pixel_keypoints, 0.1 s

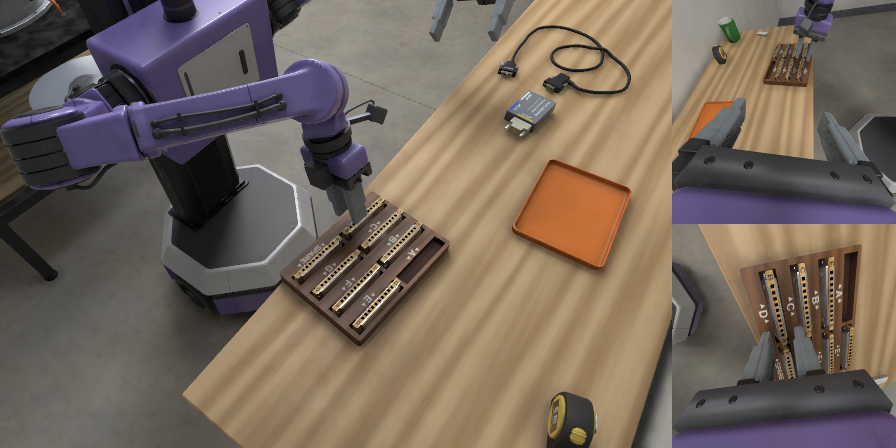R 22 -24 728, 24 72 65, 70 34 -63, 28. L 216 -325 759, -33 94 -5, -76 -24 60, 94. Camera 638, -3 -60 -80

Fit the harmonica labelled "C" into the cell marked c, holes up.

R459382541478470525496480522 L649127500596212500659210500
